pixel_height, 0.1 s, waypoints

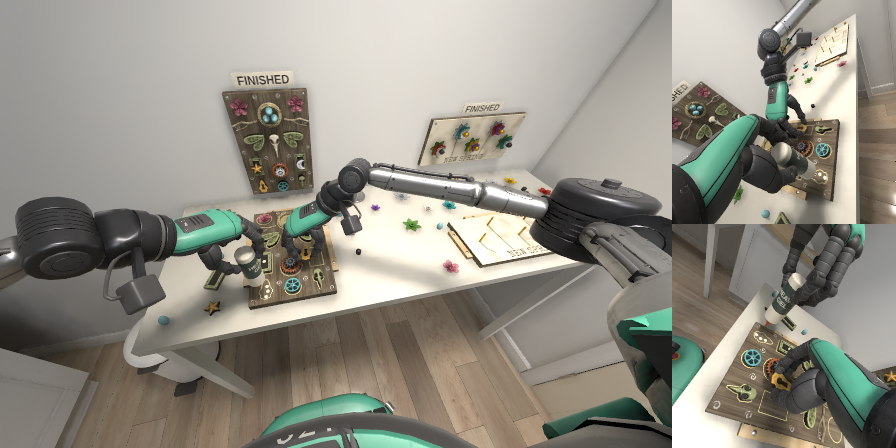R -64 422 315, 0 100 -2, -100 0 -8, 21, tips 16 28 125, 24 63 126, 7 65 126, -10 41 61, -21 40 55. L -159 339 237, 13 98 14, -64 19 -75, 28, tips 16 -25 124, 24 -68 125, 6 -68 125, -10 -43 56, -22 -42 51. Base. Head -12 42. Camera 498, 1 72 69, 100 -1 0

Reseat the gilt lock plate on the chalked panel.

R297256076500500500486t501506499i499497500m500499500r500500500l500500500 L236249176500499500485t501492498i499503500m500504499r500500500l501501501 B500500500 E500499
